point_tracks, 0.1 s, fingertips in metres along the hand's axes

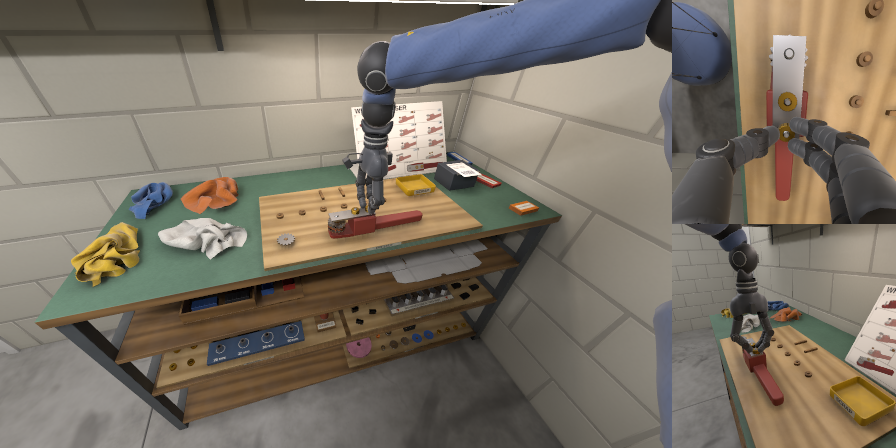R 100 -58 753, 0 80 61, -24 -59 77, 11, tips 0 -17 176, 15 16 177, -15 16 178. Camera 511, 0 -80 -60
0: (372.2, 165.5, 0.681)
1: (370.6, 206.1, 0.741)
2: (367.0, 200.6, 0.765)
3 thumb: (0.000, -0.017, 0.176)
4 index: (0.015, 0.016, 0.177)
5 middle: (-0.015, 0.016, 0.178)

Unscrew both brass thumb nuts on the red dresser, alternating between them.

0: (373.0, 165.5, 0.682)
1: (371.8, 204.7, 0.748)
2: (367.0, 201.8, 0.761)
3 thumb: (0.000, -0.014, 0.175)
4 index: (0.015, 0.014, 0.176)
5 middle: (-0.015, 0.013, 0.177)
